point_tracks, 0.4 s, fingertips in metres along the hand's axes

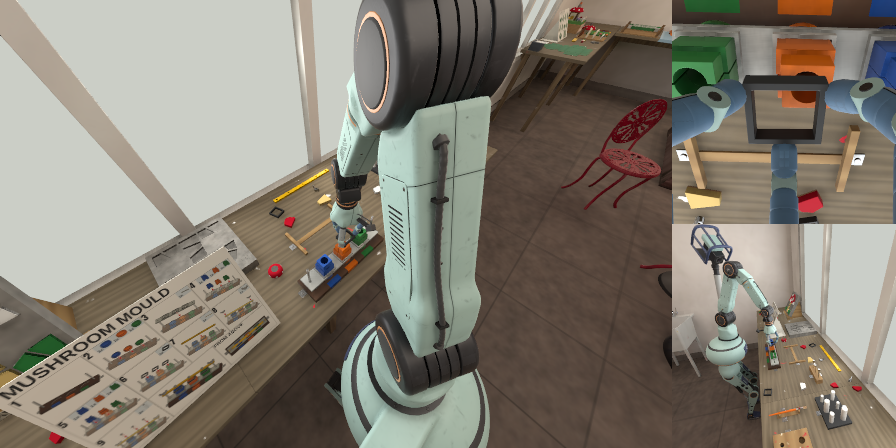R 31 34 733, 0 62 78, -96 21 -16, 48, tips 0 -34 147, 30 19 148, -23 13 147. Base. Camera 725, 0 -63 -78
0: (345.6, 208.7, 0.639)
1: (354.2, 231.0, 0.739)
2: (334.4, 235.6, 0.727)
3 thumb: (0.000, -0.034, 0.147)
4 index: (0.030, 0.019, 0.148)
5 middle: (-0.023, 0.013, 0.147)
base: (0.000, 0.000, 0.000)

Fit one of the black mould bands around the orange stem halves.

0: (341.8, 214.4, 0.640)
1: (348.6, 236.8, 0.738)
2: (333.0, 240.1, 0.730)
3 thumb: (0.000, -0.029, 0.146)
4 index: (0.023, 0.014, 0.146)
5 middle: (-0.016, 0.010, 0.145)
